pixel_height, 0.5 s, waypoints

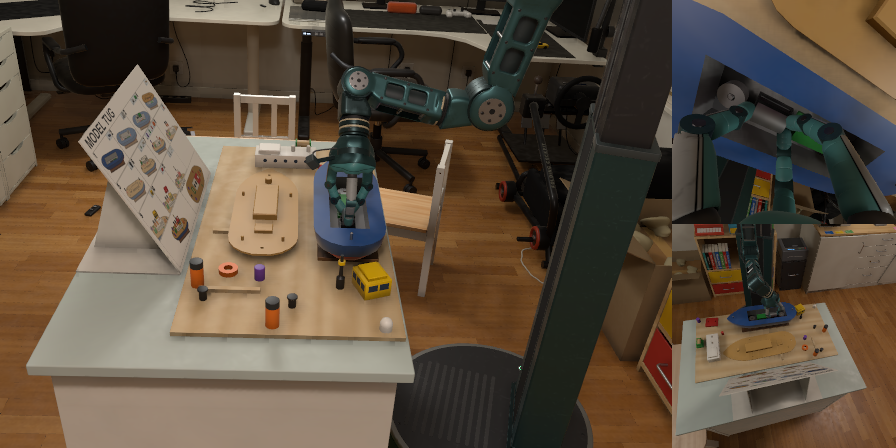R 62 646 1167, -1 100 1, -3 -1 100, 29, tips 0 -46 153, 10 6 153, -10 6 153. Base. Camera 716, 3 51 86, 100 -6 0

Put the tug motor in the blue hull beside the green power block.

R346205073499501492485t500513498i497498498m504498498 B500500500
